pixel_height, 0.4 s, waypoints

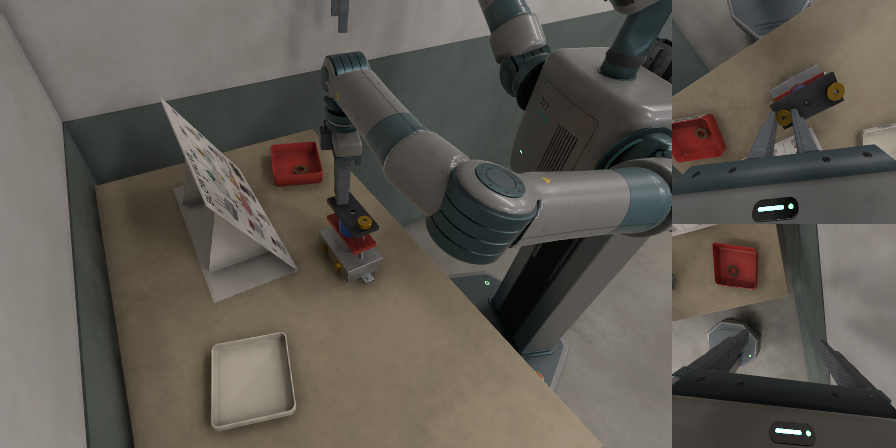R 16 347 1154, 0 100 0, -15 0 99, 128. L 23 536 630, 0 100 0, 14 0 -99, 27. Base. Camera 694, 2 71 71, 100 -2 0

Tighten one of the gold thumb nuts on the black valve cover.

R338018346500500500500 L340191160500500500533 B500500500
